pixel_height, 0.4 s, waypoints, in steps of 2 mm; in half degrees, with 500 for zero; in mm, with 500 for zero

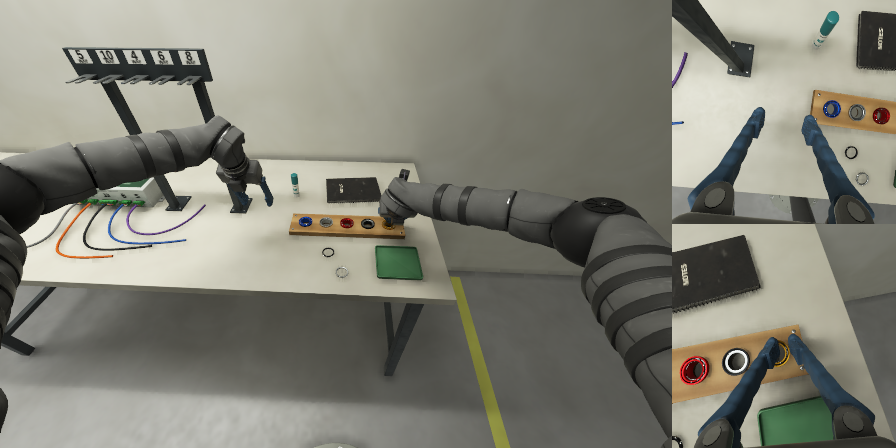R 191 579 640, 14 80 59, 99 -9 -12, 15. L -235 487 619, 3 92 38, 100 0 -7, 60. Camera 1431, 0 69 73, 100 0 0

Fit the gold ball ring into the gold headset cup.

R403204463480497509540 L256198472
